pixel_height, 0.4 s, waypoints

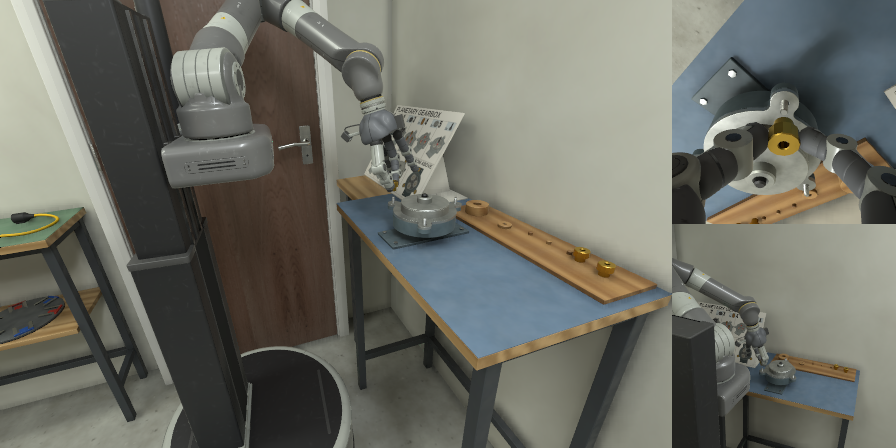R 128 251 812, 23 97 -12, 47 0 88, 21, tips 0 -24 175, 30 99 175, 0 21 178, -30 106 171. Camera 372, -3 41 91, 100 7 0

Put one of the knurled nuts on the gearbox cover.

R391182111501500499486t500508498i500500500m500487496r500500500
